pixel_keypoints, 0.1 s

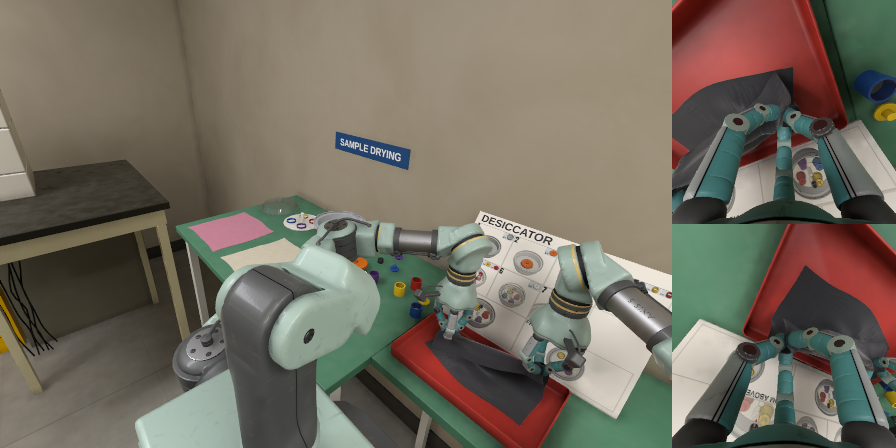R 408 284 648, -2 90 43, -65 -34 68, 4, tips 0 -2 147, 12 8 142, -11 9 148. L 270 255 792, -3 90 44, -65 -35 67, 4, tips 0 5 148, 11 -6 148, -11 -6 147. Base. Camera 616, 3 -90 -44

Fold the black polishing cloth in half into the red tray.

R725631459713713458697698466t500513492i498498499m518488490 L618585471606644470612650476t500485492i484509490m516509491 B500500500
